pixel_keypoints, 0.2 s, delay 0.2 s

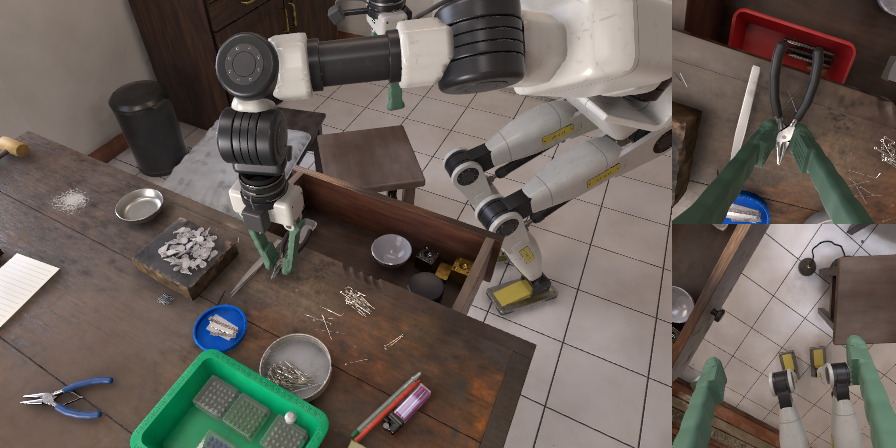R 99 -281 952, 5 69 72, -25 -69 68, 124. L -93 61 775, 5 70 72, 93 24 -30, 15. Camera 762, -5 -69 -72

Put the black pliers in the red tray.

R548208500 L438468509453546512443543504
